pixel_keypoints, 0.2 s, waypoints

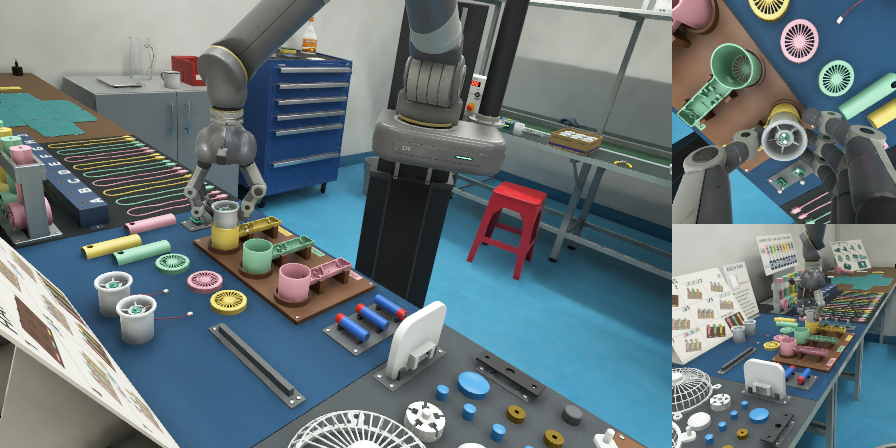R -222 -29 972, -10 91 40, -99 -7 -10, 45, tips 0 -35 176, 30 32 178, 0 33 179, -30 33 178. Base. Camera 502, 12 -90 -42

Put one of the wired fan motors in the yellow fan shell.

R390392500404479505375478496t500501499i500500500m500499500r500500500 B500500500
